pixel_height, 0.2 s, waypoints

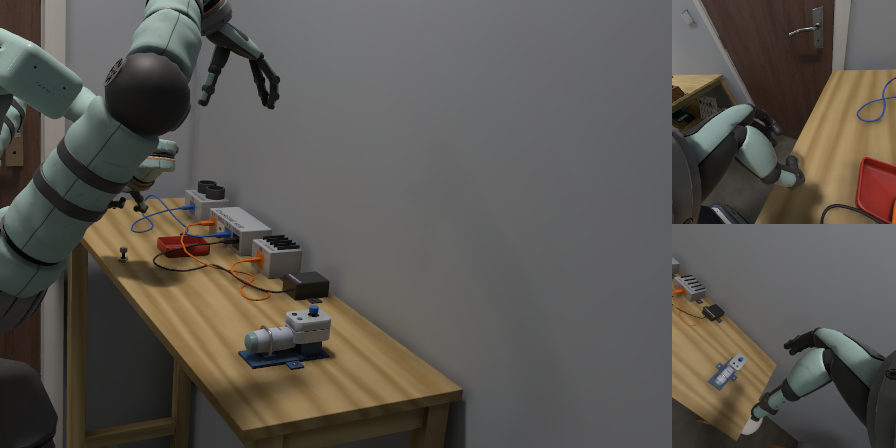R -128 186 1269, 0 100 0, 88 0 48, 81, tips 13 -10 103, 18 89 104, 3 90 105. L -388 503 1736, 9 87 49, 98 0 -18, 22, tips 13 -15 90, 13 -64 91, 5 -37 62. Base. Camera 614, 3 27 96, 100 -9 0

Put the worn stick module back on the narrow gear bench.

done
